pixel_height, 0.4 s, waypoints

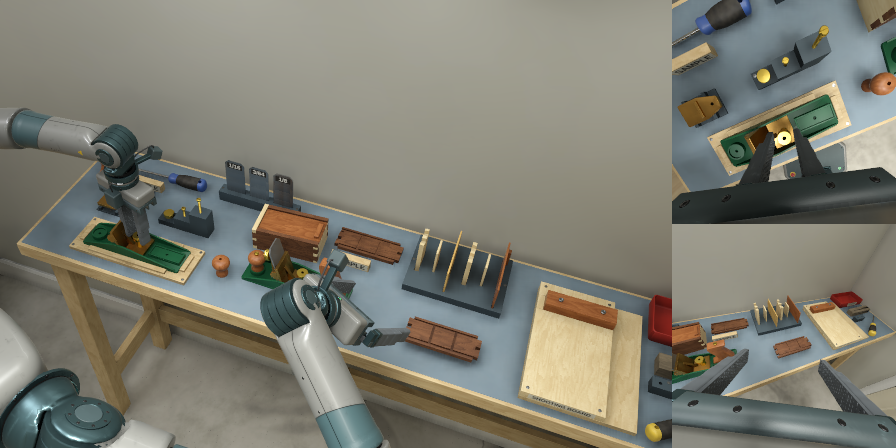R 109 963 718, 55 67 50, 67 0 -74, 128. L -407 1136 1045, 0 100 0, 82 0 -58, 35. Base. Camera 1200, 3 72 69, 100 -4 0

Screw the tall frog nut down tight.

R374309236500499500500 L137233063500382500500 B500500500
